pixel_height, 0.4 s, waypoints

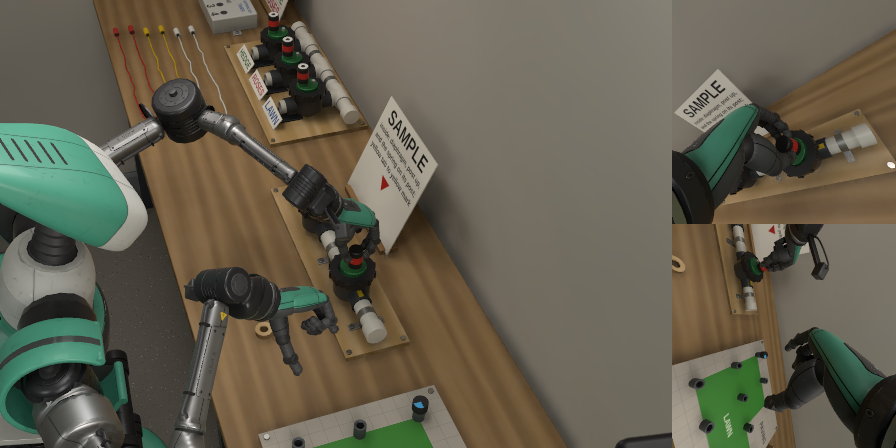R -1 1071 853, 41 87 -28, 56 0 83, 56, tips 15 -2 124, 15 95 125, 6 43 74, -10 40 66, -21 39 59. L 72 1180 1164, -1 100 0, -87 -1 -49, 19, tips 16 -30 124, 24 -64 125, 5 -64 125, -10 -42 56, -22 -41 51. Base. Camera 1317, 2 69 72, 100 -3 0

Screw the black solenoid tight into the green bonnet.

R314345247500500500501t500500500i500500500m500500499r500500500l500500499 L354253136499594501485t501474490i498512496m500513495r500500500l500500500 B500500500
